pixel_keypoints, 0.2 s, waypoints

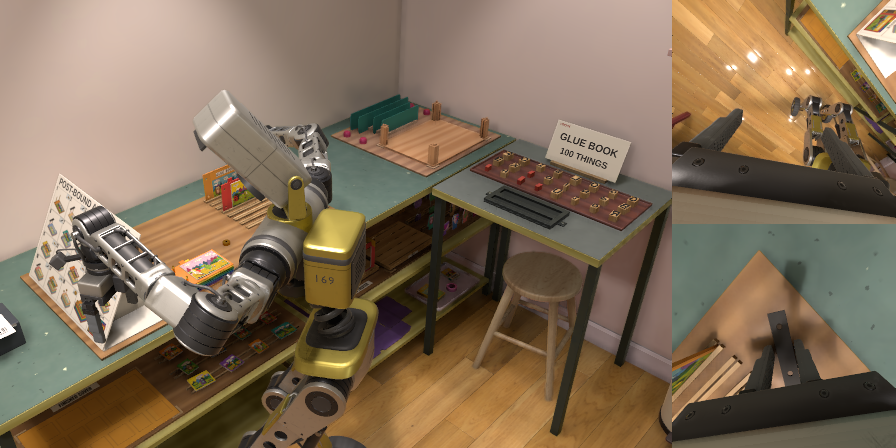R -243 -142 2396, -3 72 69, 97 -13 18, 29. L -429 181 1320, 1 84 54, 26 -52 81, 110. Base. Camera 1185, -1 -84 -54

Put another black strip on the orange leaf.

R430399500426440501437438500 L269562500 B500500500
